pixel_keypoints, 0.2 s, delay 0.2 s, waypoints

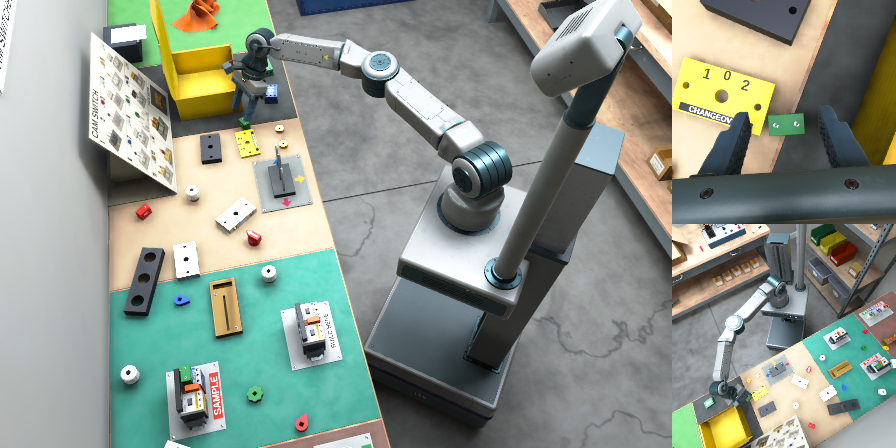R -285 -340 1697, -34 74 58, -63 -64 45, 55. Base. Camera 1263, 0 -57 -82

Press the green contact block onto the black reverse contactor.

R416281504412343504400323504 B500500500
